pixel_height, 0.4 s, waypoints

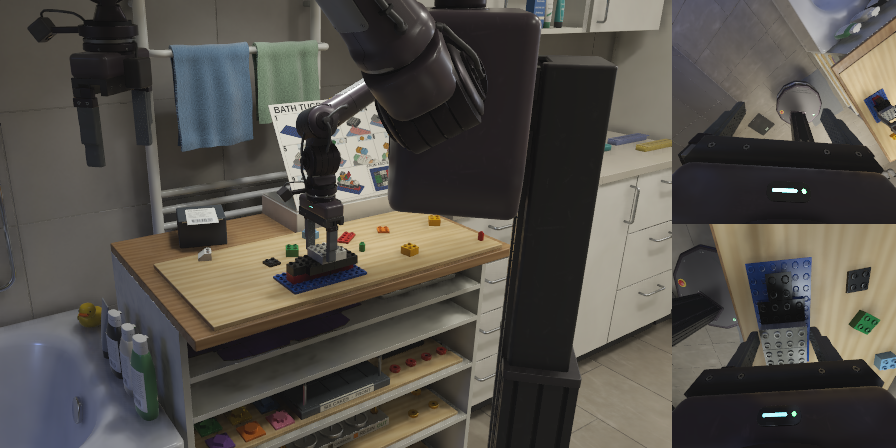R -27 541 1291, 0 100 0, -56 0 83, 72. L -278 193 805, 0 100 0, 21 0 98, 110. Base. Camera 618, 0 35 94, 100 -1 0

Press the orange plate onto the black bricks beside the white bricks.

R322239099500500499500 L120145424500500500500 B500500500
